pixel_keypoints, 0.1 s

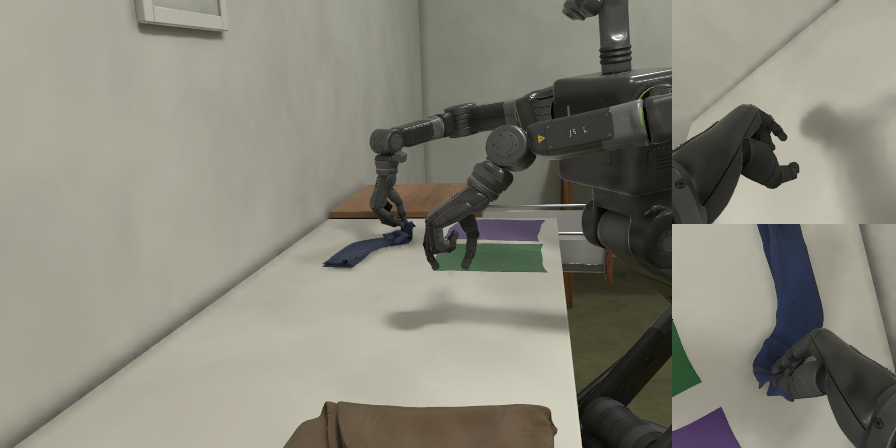R 177 -7 1815, 59 74 32, -76 65 -10, 0, tips 16 38 125, 25 50 126, 7 50 125, -10 43 56, -22 42 51. L 199 67 1155, 7 98 20, 99 -3 -17, 22, tips 16 -21 124, 15 -73 125, 6 -43 74, -10 -40 66, -21 -39 59. Base. Camera 1227, -7 -97 -21

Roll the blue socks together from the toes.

R531450498563490498555501498t504538480i493482491m497485491r499499500l500500500 L610455500625555500600556500t500500500i500500500m500500500r500499500l501500500 B500500500
